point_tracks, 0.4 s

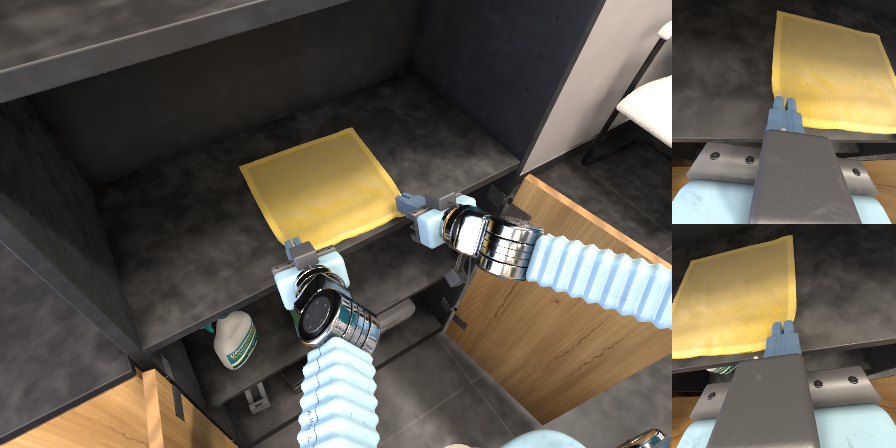R 121 -36 740, -47 -30 83, 85 -39 35, 3. L -66 41 684, -31 -35 88, 92 -34 19, 3. Camera 1437, 0 -60 -80
0: (452.7, 222.7, 0.640)
1: (399.2, 204.7, 0.736)
2: (409.6, 199.9, 0.744)
10: (314.1, 283.7, 0.578)
11: (300.8, 245.7, 0.686)
12: (287.3, 250.8, 0.681)

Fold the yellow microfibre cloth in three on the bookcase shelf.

0: (457.8, 229.9, 0.625)
1: (404.8, 210.3, 0.723)
2: (414.3, 206.0, 0.730)
10: (322.6, 292.1, 0.565)
11: (304.7, 253.2, 0.672)
12: (292.9, 257.9, 0.668)
